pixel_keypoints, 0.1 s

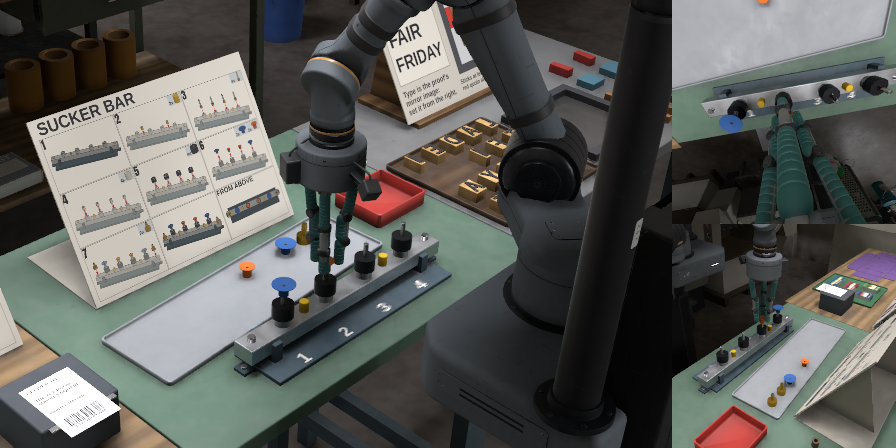R -15 50 1663, -4 85 53, 16 -52 84, 24. Camera 1046, 5 -85 -53

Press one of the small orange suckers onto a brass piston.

R492441499488556501492537497
